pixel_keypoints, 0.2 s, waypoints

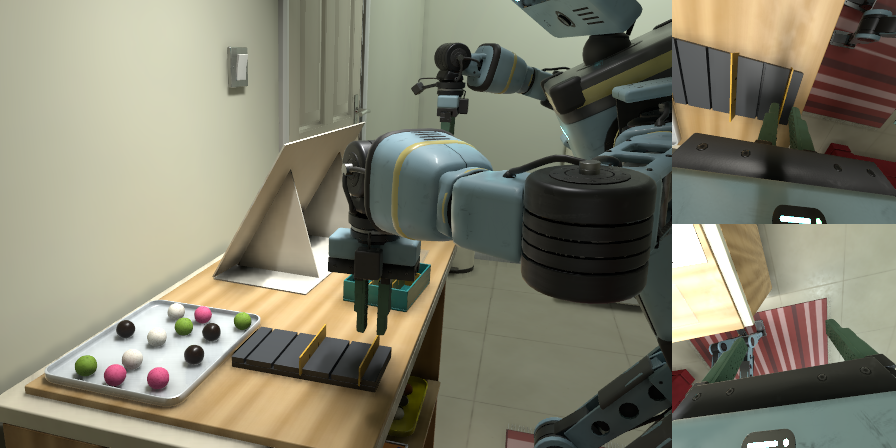R 276 -198 1508, -2 96 27, 27 -26 93, 110. L 48 131 804, -2 96 27, 96 9 -26, 16. Base. Camera 423, 2 -96 -27

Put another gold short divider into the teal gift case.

R612307500 L537530500547661500521655501 B500500500
